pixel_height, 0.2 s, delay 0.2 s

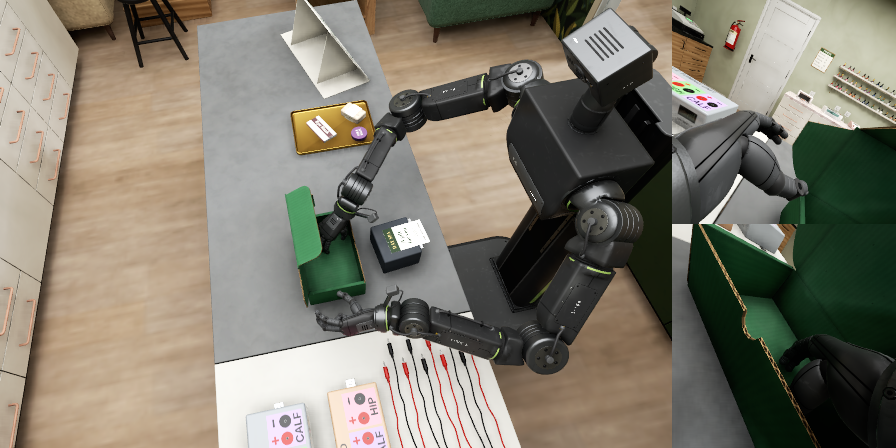R -55 1141 596, 0 100 0, -77 -1 -63, 50, tips 12 8 104, 20 71 105, 5 69 105, -8 34 56, -18 33 50. L -59 998 356, -71 30 64, 69 8 72, 60, tips 12 -3 104, 20 -76 105, 5 -76 106, -8 -34 56, -18 -33 50. Base. Camera 1156, -4 86 50, 100 4 0

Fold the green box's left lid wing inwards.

R334244005500500499496t501503500i500499501m501502502r500500500l500500500 L311297145510494497501m500500500r500500500l500500500 B500500500
